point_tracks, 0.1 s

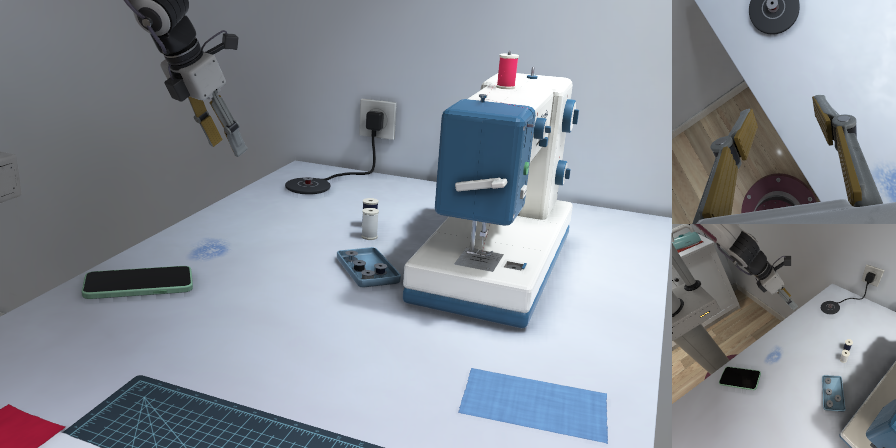R -207 -156 1406, 28 72 64, 69 31 -65, 66. Camera 1254, 3 -93 -36
0: (198.7, 86.1, 1.329)
1: (210.9, 134.1, 1.434)
2: (238.3, 145.0, 1.378)

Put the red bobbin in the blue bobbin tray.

0: (225.4, 91.6, 1.373)
1: (241.0, 136.9, 1.476)
2: (264.7, 145.7, 1.424)
